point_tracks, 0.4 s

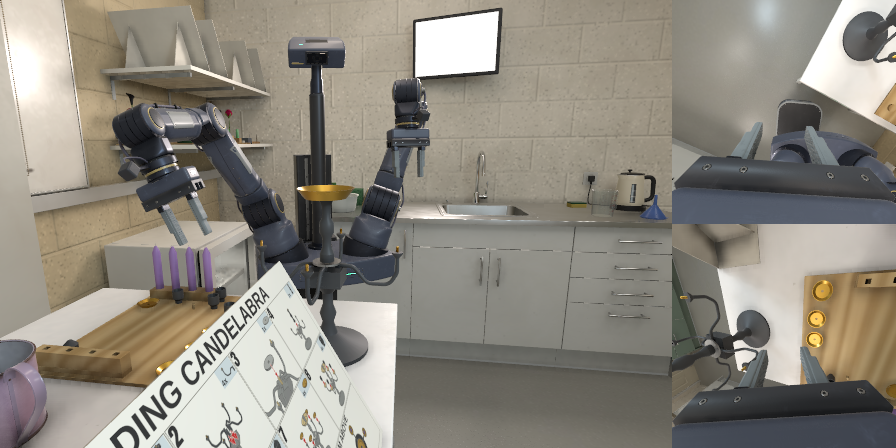R -280 19 773, 40 90 16, -91 37 16, 46. L 204 -143 1106, 4 100 9, -97 6 -22, 60. Base. Camera 1330, -1 -98 -20
0: (164.0, 176.4, 0.754)
1: (206.9, 226.5, 0.768)
2: (178.3, 238.8, 0.779)
10: (406.8, 128.8, 1.095)
11: (394.2, 172.6, 1.097)
12: (420.8, 171.8, 1.115)
base: (0.000, 0.000, 0.000)

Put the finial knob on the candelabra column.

0: (124.5, 202.4, 0.752)
1: (161.0, 257.3, 0.767)
2: (131.6, 264.7, 0.778)
10: (406.6, 128.8, 1.095)
11: (394.1, 172.6, 1.097)
12: (420.7, 171.8, 1.115)
